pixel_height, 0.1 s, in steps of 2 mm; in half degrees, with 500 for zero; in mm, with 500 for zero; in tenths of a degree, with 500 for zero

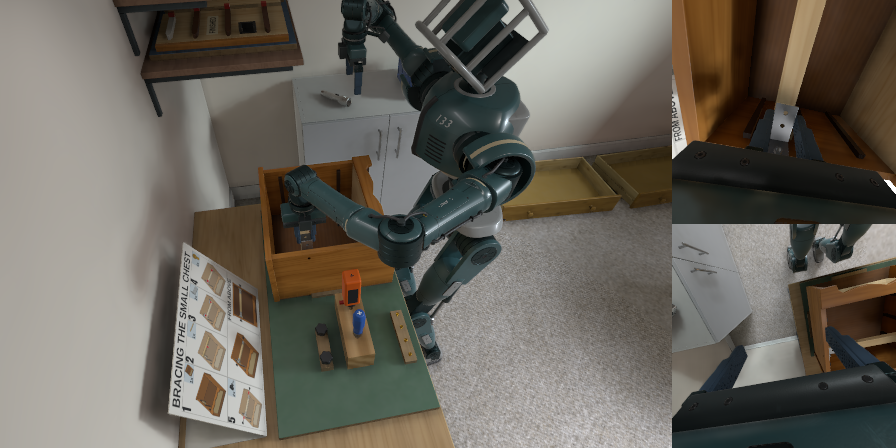R 52 633 1154, 1 100 0, 18 0 -98, 110. L -85 857 719, 0 100 0, 98 0 18, 28. Base. Camera 1850, 0 75 67, 100 0 0

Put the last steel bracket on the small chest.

R353079608 L305238493500499500498 B500500500
